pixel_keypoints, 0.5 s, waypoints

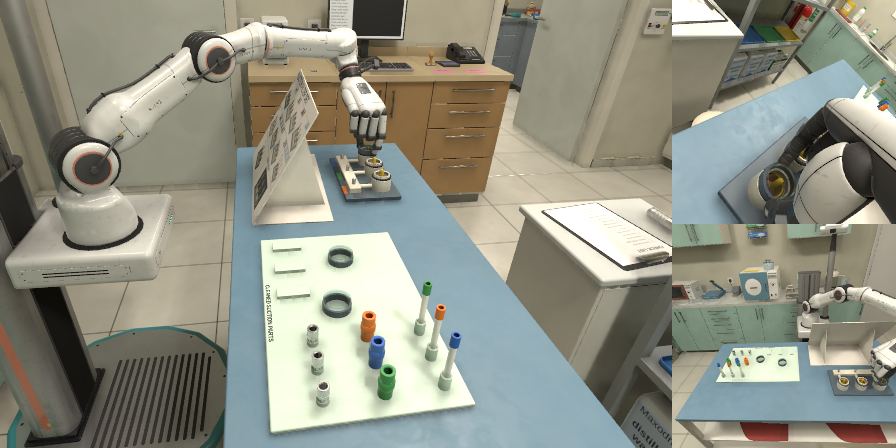R 94 -232 1296, -3 86 51, 50 46 -74, 27, tips 17 34 176, 23 99 178, 9 64 89, -14 61 79, -31 59 73. Base. Camera 541, 4 -85 -52

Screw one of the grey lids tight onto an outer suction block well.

R533322499525378502535387497t500497500i500503500m500500500r500500500l501500500
